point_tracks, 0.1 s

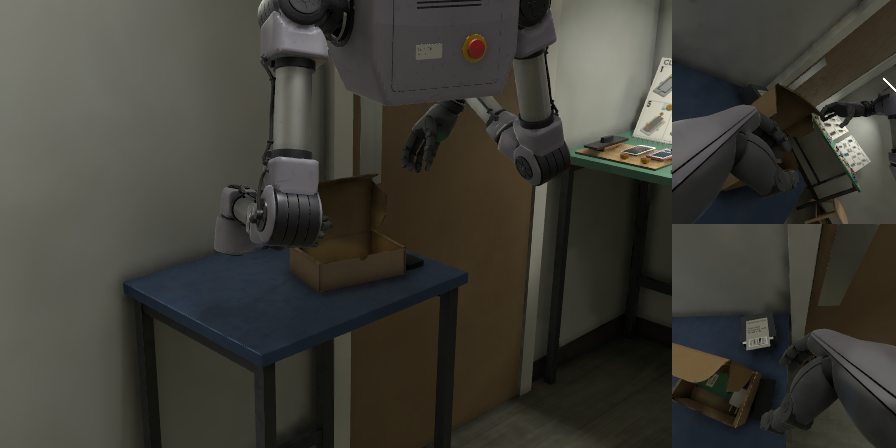R 186 -148 2183, -27 91 -30, -44 16 88, 69, tips 15 4 125, 24 87 125, 5 88 125, -14 87 121, -37 88 109. L -26 0 1965, 97 4 22, 21 16 -96, 27, tips 15 -26 124, 22 -68 125, 5 -67 125, -13 -67 121, -32 -68 110. Base. Camera 796, 0 -95 -33
0: (428.8, 112.9, 2.219)
1: (426.2, 154.6, 2.144)
2: (406.3, 163.0, 2.223)
3: (0.015, 0.004, 0.125)
4: (0.024, 0.087, 0.125)
5: (0.005, 0.088, 0.125)
6: (-0.014, 0.087, 0.121)
7: (-0.037, 0.088, 0.109)
10: (265.2, 220.3, 1.939)
11: (324.9, 224.7, 1.943)
12: (320.4, 221.2, 1.988)
13: (0.015, -0.026, 0.124)
14: (0.022, -0.068, 0.125)
15: (0.005, -0.067, 0.125)
16: (-0.013, -0.067, 0.121)
17: (-0.032, -0.068, 0.110)
base: (0.000, 0.000, 0.000)

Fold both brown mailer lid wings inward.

0: (424.3, 118.4, 2.224)
1: (421.1, 158.0, 2.148)
2: (402.0, 165.5, 2.205)
3: (0.015, 0.014, 0.125)
4: (0.023, 0.077, 0.125)
5: (0.005, 0.077, 0.125)
6: (-0.013, 0.076, 0.121)
7: (-0.035, 0.079, 0.110)
10: (245.0, 225.4, 1.961)
11: (303.8, 228.0, 1.970)
12: (300.1, 223.4, 2.008)
13: (0.015, -0.029, 0.124)
14: (0.022, -0.064, 0.125)
15: (0.005, -0.062, 0.125)
16: (-0.013, -0.063, 0.121)
17: (-0.032, -0.065, 0.110)
